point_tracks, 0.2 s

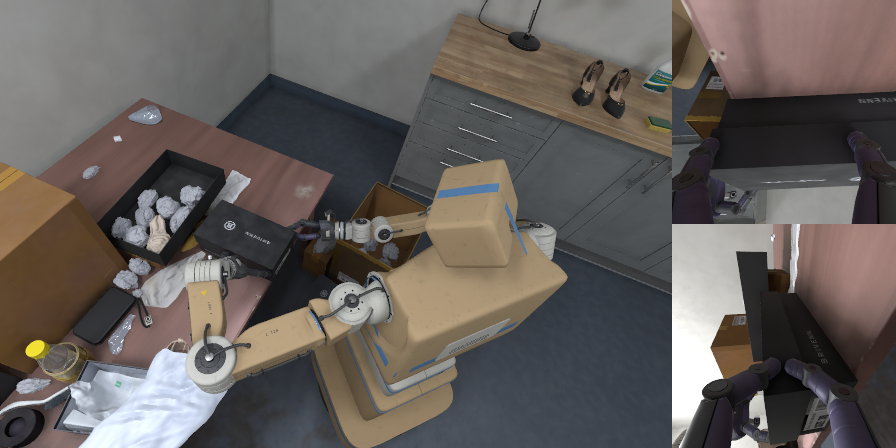R -150 22 1193, -100 0 3, 3 63 78, 3, tips 0 -11 146, 0 9 146. L -280 125 1095, 11 2 99, -91 -39 11, 126, tips 0 74 146, 0 -75 146. Camera 1082, 13 -56 -81
0: (326.2, 229.6, 1.189)
1: (290.7, 227.4, 1.184)
2: (291.5, 231.6, 1.202)
3: (0.000, -0.011, 0.146)
4: (0.000, 0.009, 0.146)
10: (229.5, 267.1, 0.976)
11: (224.9, 253.7, 1.103)
12: (266.2, 272.6, 1.087)
13: (0.000, 0.074, 0.146)
14: (0.000, -0.075, 0.146)

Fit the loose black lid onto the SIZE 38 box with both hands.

0: (326.8, 227.9, 1.191)
1: (291.2, 226.3, 1.184)
2: (292.2, 230.9, 1.205)
3: (0.000, -0.012, 0.148)
4: (0.000, 0.010, 0.147)
10: (228.5, 270.4, 0.970)
11: (223.5, 256.2, 1.097)
12: (265.2, 274.8, 1.082)
13: (0.000, 0.073, 0.146)
14: (0.000, -0.069, 0.148)
